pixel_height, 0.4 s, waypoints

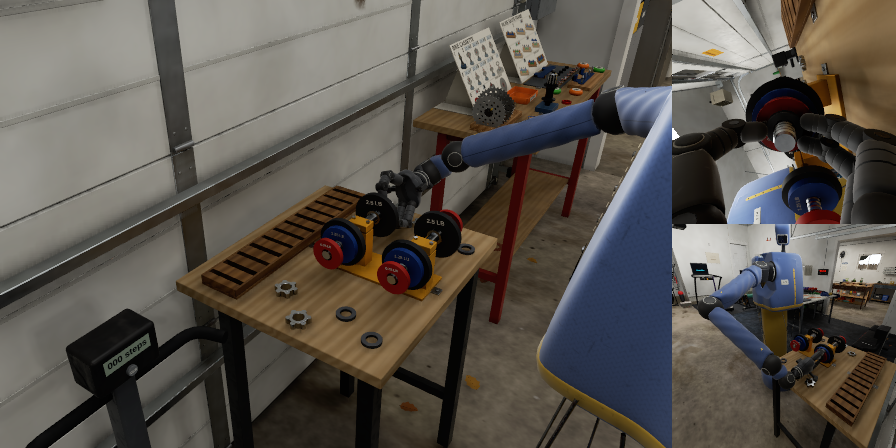R 131 725 1327, -56 0 -83, 31 93 -21, 36, tips 0 -31 158, 15 28 160, -15 28 160. Base. Camera 831, 0 50 86, 100 -1 0

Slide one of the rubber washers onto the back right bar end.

R383208106500500500505t500496500i500503500m500503500 B500500500
